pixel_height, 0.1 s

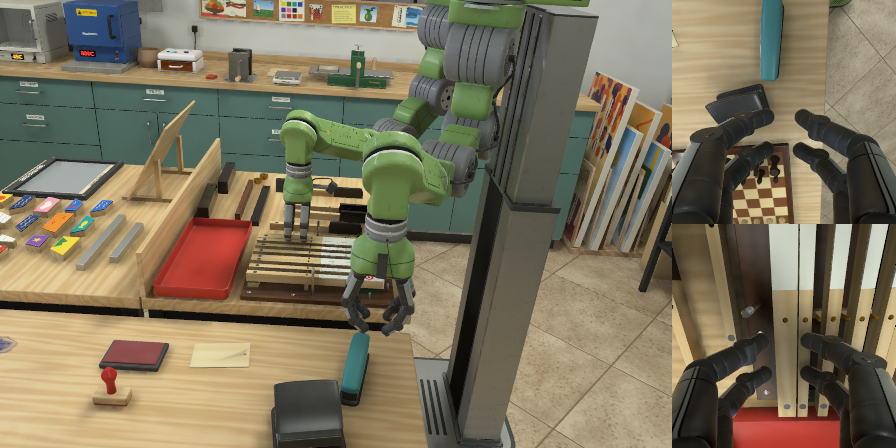R -60 615 1183, 0 100 0, -2 0 -100, 28, tips 18 -20 146, 18 24 146, -18 24 146, -18 -20 147. L 90 505 692, 0 100 0, 99 0 -12, 18, tips 19 17 147, 18 -17 146, -18 -17 146, -18 17 146. Base. Camera 677, 2 45 89, 100 -6 0

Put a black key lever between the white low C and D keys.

R296230062500500500501t500499500i500499500m500499500r500499500 L375318172t500500500i500499500m500500500r500501500 B500500500
